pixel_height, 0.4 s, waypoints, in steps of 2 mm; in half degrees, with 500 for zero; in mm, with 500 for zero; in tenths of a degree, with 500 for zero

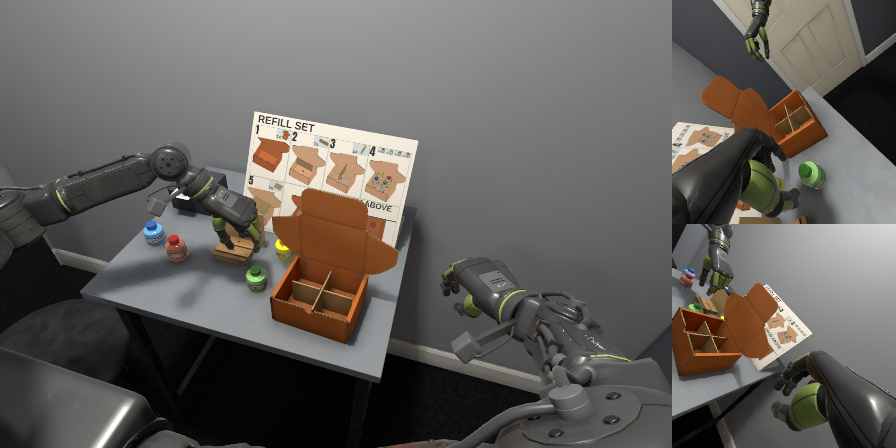R 218 513 411, -3 92 40, -27 -39 88, 13, tips 15 33 125, 24 61 125, 6 61 126, -10 40 66, -21 39 60. L -177 582 593, 9 100 4, -97 8 23, 27, tips 15 -18 125, 15 -75 125, 6 -43 74, -10 -40 66, -22 -39 60. Base. Camera 1506, 2 65 76, 100 -3 0

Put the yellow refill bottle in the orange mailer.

R457296497500497498501t500500500i500501500m500500500r500500500l500500500 L241225464493502500497t500499500i500501500m500500500r500500500l500500500 B500500500
